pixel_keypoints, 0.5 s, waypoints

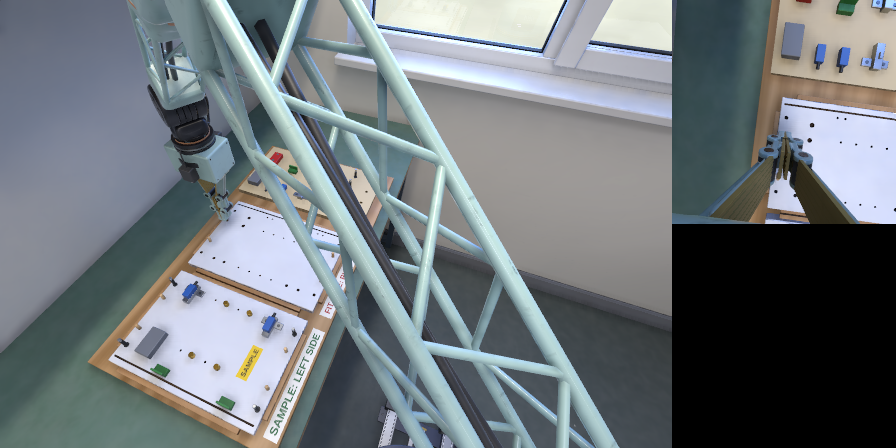R -315 -34 907, -1 63 78, 93 30 -23, 0. Camera 751, 0 -63 -77

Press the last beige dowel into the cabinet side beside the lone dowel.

R375435503385480503391483502
